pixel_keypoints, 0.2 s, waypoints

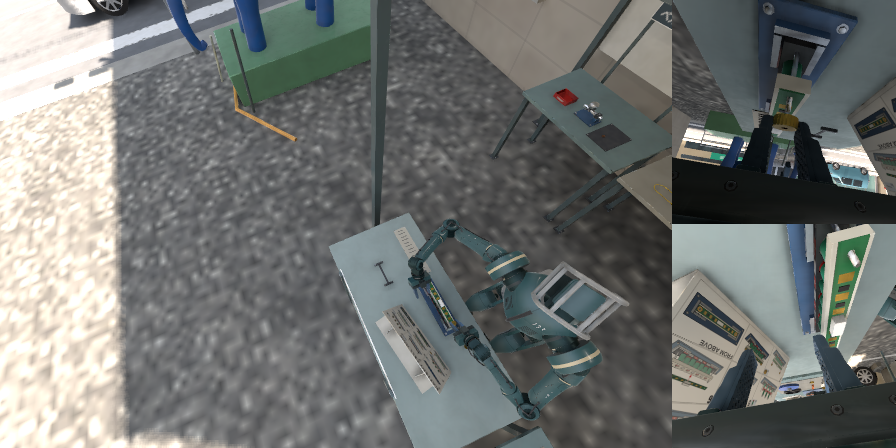R 475 380 1532, 31 84 44, 92 -38 8, 60. L 626 525 1479, -20 -30 93, -92 38 -7, 24. Base. Camera 1743, -12 -44 -89

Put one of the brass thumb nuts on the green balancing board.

R581577500579606500592597500 L631669504614648504618645503 B500501500
